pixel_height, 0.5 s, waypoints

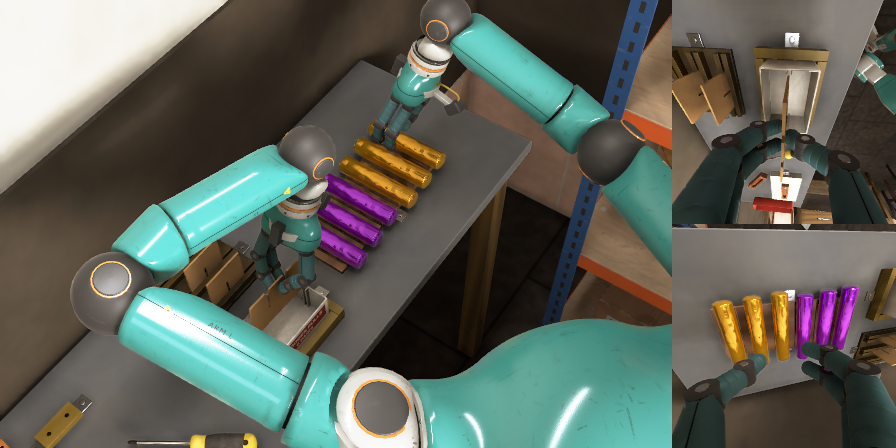R 32 1041 926, -30 95 -4, -58 -22 -79, 38, tips 0 -28 145, 12 27 147, -12 27 147. L -147 1048 652, -25 94 -23, 79 6 -61, 0, tips 0 8 145, 12 -8 146, -12 -8 146. Base. Camera 1190, -5 81 58, 100 6 0

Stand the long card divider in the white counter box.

R396131149500500500499t500500500i500500500m500500500 L282284130501500499500t500494497i500505497m500506497 B500500500
